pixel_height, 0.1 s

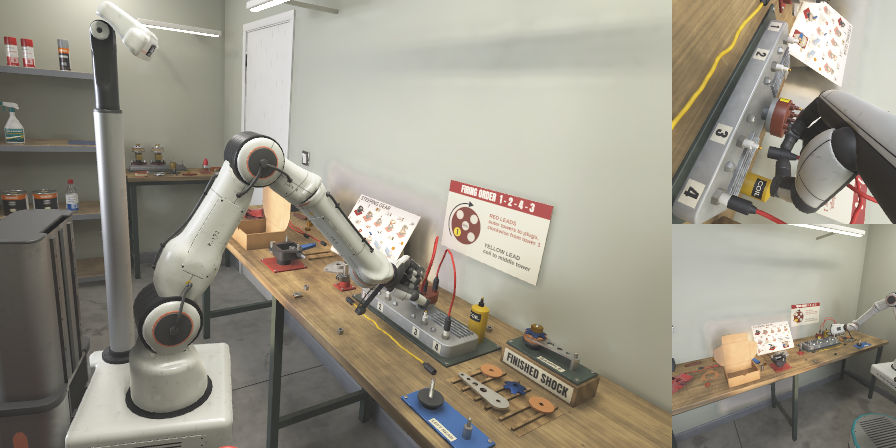R 308 545 1174, 86 49 10, -13 2 99, 2, tips 23 49 154, 26 81 157, 9 64 90, -14 60 80, -31 59 72. Base. Camera 681, 2 27 96, 100 -8 0

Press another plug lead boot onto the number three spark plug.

R427297135502497497498t504517492i503482490m500499500r500500500l501500500 B500500500
